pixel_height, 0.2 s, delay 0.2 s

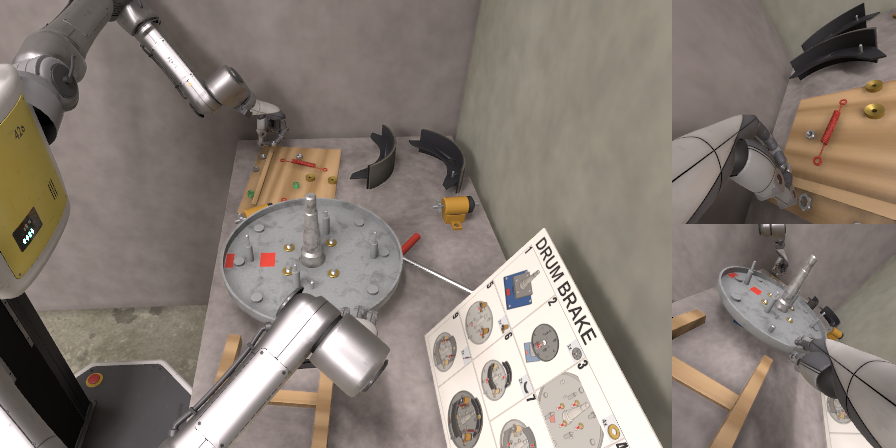R 20 724 469, 0 100 1, 13 -1 99, 39, tips 31 105 101, 29 155 105, 4 166 110, -19 156 105. L -177 762 1236, 0 100 0, -80 0 -59, 4, tips 17 -37 122, 18 -66 123, 7 -48 69, -11 -45 61. Base. Camera 804, 0 65 76, 100 0 0

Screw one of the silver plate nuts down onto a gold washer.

R345370080500500500499t500500500i500500500m500499502r500500501 L283153075500497500497t500494498i501506497m500499499r500499499 B500500500
